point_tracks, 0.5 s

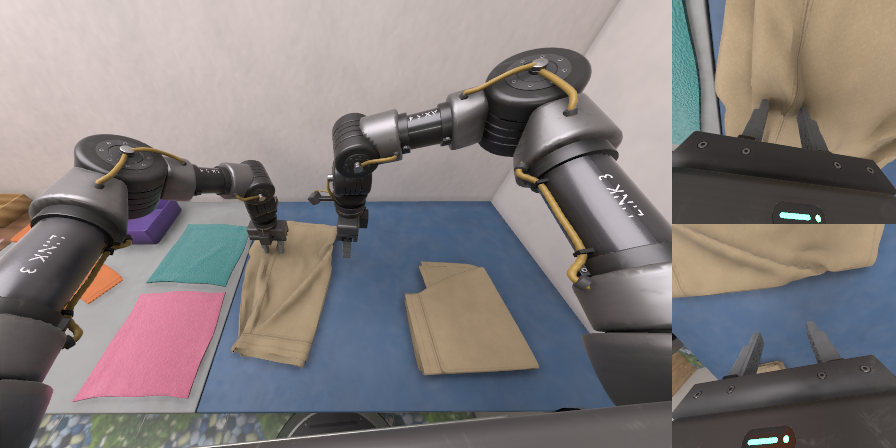R 30 51 597, 0 70 72, 10 -71 70, 60. L -207 85 752, -1 70 72, 100 3 -2, 40. Base. Camera 626, 0 -70 -72
0: (348.3, 208.8, 0.511)
1: (345.3, 254.5, 0.569)
2: (347.2, 231.2, 0.625)
10: (265.7, 223.6, 0.666)
11: (282.3, 248.7, 0.751)
12: (264.5, 248.2, 0.752)
base: (0.000, 0.000, 0.000)

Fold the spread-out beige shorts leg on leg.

0: (348.3, 208.8, 0.511)
1: (345.4, 254.5, 0.569)
2: (347.2, 231.2, 0.625)
10: (265.8, 224.0, 0.668)
11: (282.4, 249.1, 0.753)
12: (264.7, 248.5, 0.754)
